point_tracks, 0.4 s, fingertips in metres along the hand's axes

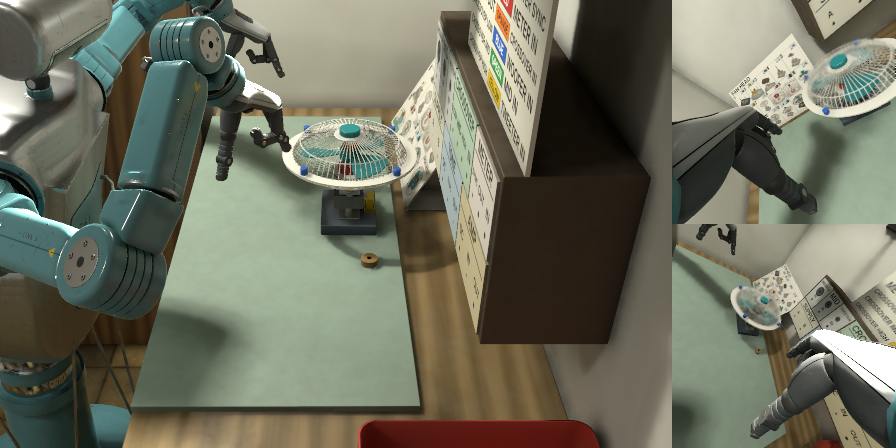R -114 -93 1108, -1 84 55, 71 -38 60, 72, tips 15 -12 123, 15 106 124, 6 44 74. L -168 -304 1598, -1 84 55, -96 14 -23, 71, tips 15 12 123, 15 -104 124, 6 -44 74. Base. Camera 1671, 1 -84 -54
0: (249.9, 77.3, 1.043)
1: (228.9, 168.3, 1.081)
2: (278.8, 146.6, 1.135)
3 thumb: (0.015, -0.012, 0.123)
4 index: (0.015, 0.106, 0.124)
5 middle: (0.006, 0.044, 0.074)
10: (249.5, 15.9, 1.533)
11: (230.4, 76.0, 1.588)
12: (274.5, 71.6, 1.609)
13 thumb: (0.015, 0.012, 0.123)
14 index: (0.015, -0.104, 0.124)
15 middle: (0.006, -0.044, 0.074)
base: (0.000, 0.000, 0.000)

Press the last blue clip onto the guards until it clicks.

done
